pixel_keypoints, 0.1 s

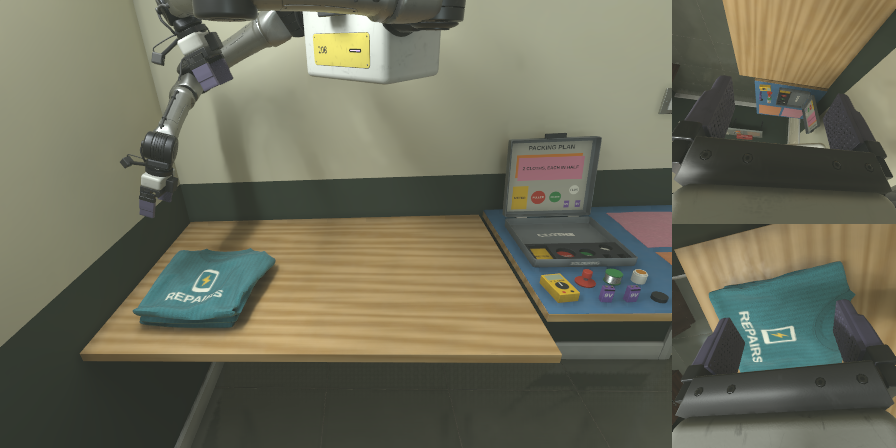R -510 -56 1111, -28 84 46, 7 -46 88, 94. L -282 -342 931, 40 83 40, 7 -46 89, 94. Base. Camera 1497, -6 -89 -46

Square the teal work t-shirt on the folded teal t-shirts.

R324411500311481500330457500 L352195492
